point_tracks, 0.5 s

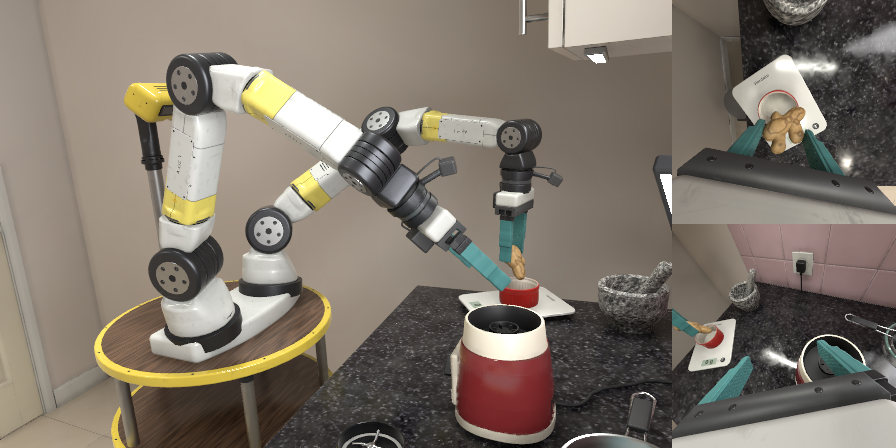R 242 74 850, 73 63 26, 15 21 -96, 110. L 400 64 1177, 2 97 25, -63 21 -75, 65. Camera 506, -8 -97 -23
0: (432.4, 221.8, 0.819)
1: (466.8, 256.9, 0.912)
2: (500.7, 280.5, 0.787)
10: (514.0, 199.6, 1.147)
11: (503.5, 256.0, 1.145)
12: (517.5, 246.7, 1.209)

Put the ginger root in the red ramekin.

0: (432.4, 221.9, 0.819)
1: (466.7, 256.9, 0.912)
2: (500.8, 280.7, 0.787)
10: (519.8, 203.4, 1.159)
11: (509.5, 257.5, 1.170)
12: (519.1, 250.0, 1.217)
